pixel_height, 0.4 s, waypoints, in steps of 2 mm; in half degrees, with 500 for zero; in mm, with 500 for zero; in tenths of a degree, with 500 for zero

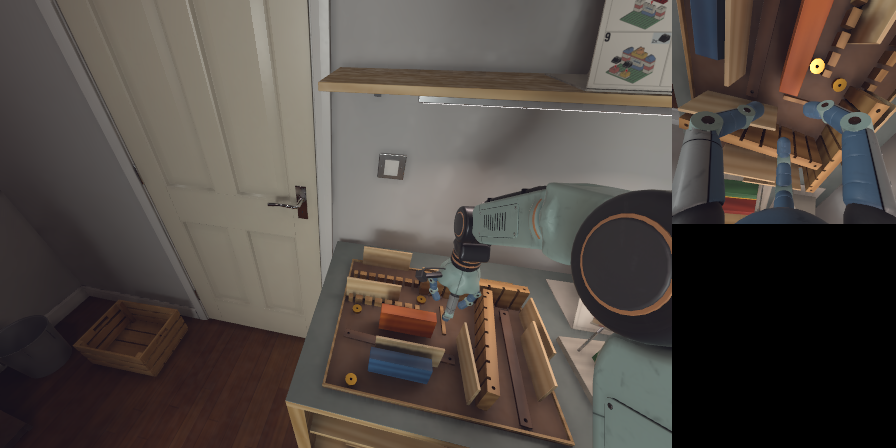R 281 569 415, 1 100 0, 44 0 90, 51, tips 0 -34 146, 29 17 147, -29 16 147. Base. Camera 1573, 0 60 80, 100 0 0

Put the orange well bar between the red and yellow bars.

R410300492500474501501t500500500i501500500m500500500
